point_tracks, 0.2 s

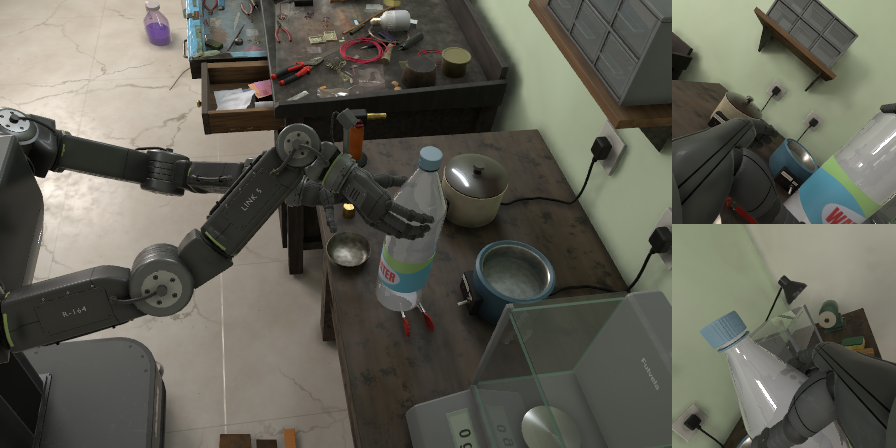R 127 -33 924, 91 12 40, 19 74 -64, 71, tips 13 -4 104, 18 78 106, 3 83 105, -10 83 102, -23 77 91. L 44 -18 1085, 65 67 -37, -75 47 -46, 81, tips 13 22 97, 18 -100 98, 3 -101 99, -11 -102 95, -24 -98 78. Camera 1751, 4 -66 -75
0: (347.6, 191.1, 0.876)
1: (409.4, 181.4, 0.954)
2: (425.9, 223.9, 0.895)
3: (0.013, -0.004, 0.104)
4: (0.018, 0.078, 0.106)
5: (0.003, 0.083, 0.105)
6: (-0.010, 0.083, 0.102)
7: (-0.023, 0.077, 0.091)
10: (317.1, 171.1, 1.129)
11: (338.5, 226.4, 1.061)
12: (379.0, 200.6, 1.108)
13: (0.013, 0.022, 0.097)
14: (0.018, -0.100, 0.098)
15: (0.003, -0.101, 0.099)
16: (-0.011, -0.102, 0.095)
17: (-0.024, -0.098, 0.078)

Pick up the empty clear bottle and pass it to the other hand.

0: (347.4, 190.3, 0.877)
1: (410.1, 183.7, 0.950)
2: (424.1, 219.2, 0.901)
3: (0.013, 0.006, 0.106)
4: (0.017, 0.070, 0.106)
5: (0.003, 0.079, 0.105)
6: (-0.011, 0.082, 0.102)
7: (-0.023, 0.078, 0.091)
10: (317.1, 171.2, 1.128)
11: (338.6, 226.5, 1.061)
12: (379.1, 200.7, 1.108)
17: (-0.024, -0.098, 0.077)
